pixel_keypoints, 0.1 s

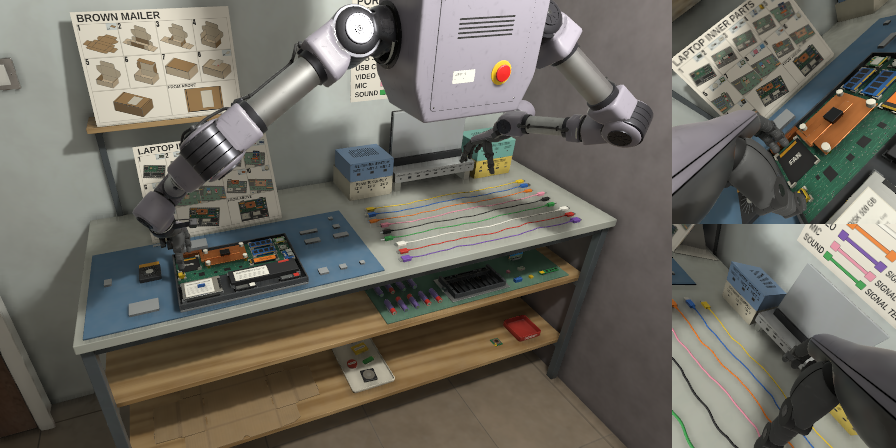R 474 -199 1577, 0 86 52, -59 -42 69, 96, tips 15 -12 123, 26 105 124, 5 106 125, -16 106 122, -40 102 103. L -418 89 1291, 5 87 49, 16 48 -86, 66, tips 15 -6 125, 24 -87 125, 5 -88 125, -11 -40 66, -27 -38 60. Base. Camera 814, 0 -86 -52

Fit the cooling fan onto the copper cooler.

R645359500t500500500i500500500m500500500r500500500 L335492497345561499343537497t500501500i500500500m500499500r500500500l500500500 B500500500
